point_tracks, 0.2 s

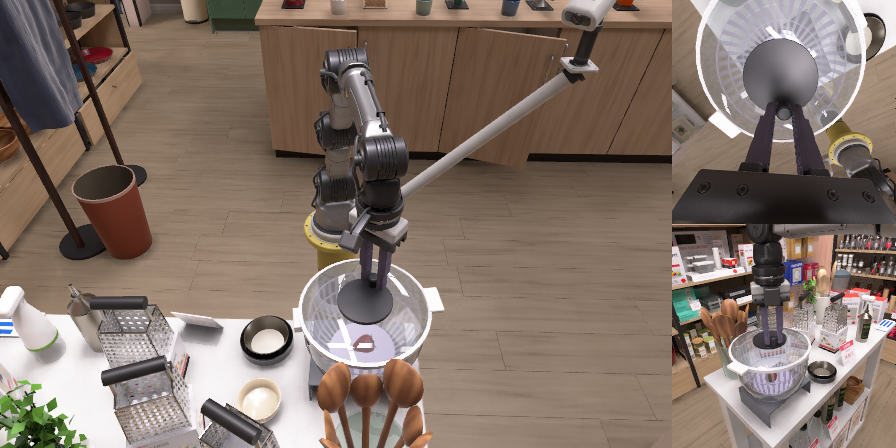R 63 90 769, 1 74 68, -79 -41 45, 20. Camera 828, 0 -74 -68
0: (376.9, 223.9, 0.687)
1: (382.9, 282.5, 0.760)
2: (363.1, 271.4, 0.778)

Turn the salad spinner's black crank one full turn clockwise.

0: (386.8, 229.4, 0.682)
1: (384.7, 286.6, 0.756)
2: (378.7, 278.0, 0.770)
